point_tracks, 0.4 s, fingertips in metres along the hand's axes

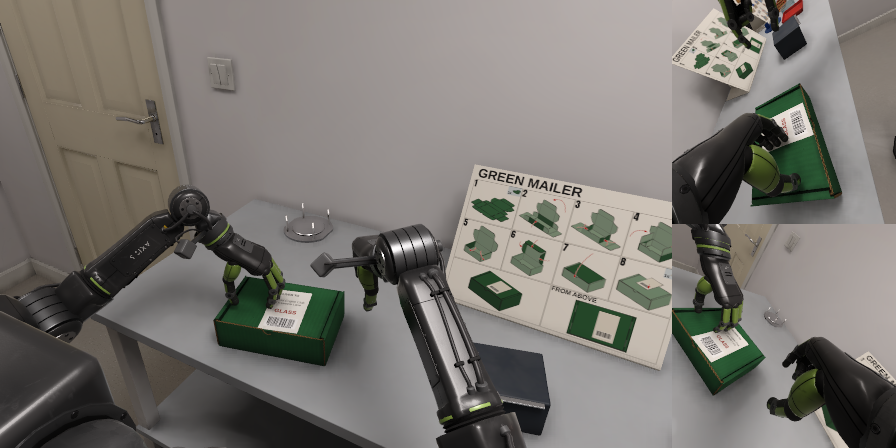R 47 106 789, -4 72 70, -17 -69 70, 35, tips 15 13 124, 15 81 126, 6 44 74, -10 40 66, -21 39 60. L -162 147 912, -4 87 50, -100 -4 -2, 52, tips 15 -13 125, 21 -80 125, 4 -81 125, -12 -81 122, -27 -83 109. Base. Camera 1488, -1 -87 -50
0: (369.4, 236.3, 0.706)
1: (366.5, 299.4, 0.770)
2: (359.5, 273.8, 0.808)
3 thumb: (0.015, 0.013, 0.124)
4 index: (0.015, 0.081, 0.126)
5 middle: (0.006, 0.044, 0.074)
6 ring: (-0.010, 0.040, 0.066)
7 little: (-0.021, 0.039, 0.060)
10: (248.2, 246.6, 0.852)
11: (232.7, 298.2, 0.911)
12: (270.1, 299.4, 0.913)
13 thumb: (0.015, -0.013, 0.125)
14 index: (0.021, -0.080, 0.125)
15 middle: (0.004, -0.081, 0.125)
16 ring: (-0.012, -0.081, 0.122)
17 little: (-0.027, -0.083, 0.109)
base: (0.000, 0.000, 0.000)

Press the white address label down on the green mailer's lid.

0: (369.3, 236.3, 0.706)
1: (366.4, 299.3, 0.770)
2: (359.5, 273.8, 0.808)
10: (248.6, 249.8, 0.856)
11: (233.0, 301.0, 0.915)
12: (270.5, 302.2, 0.916)
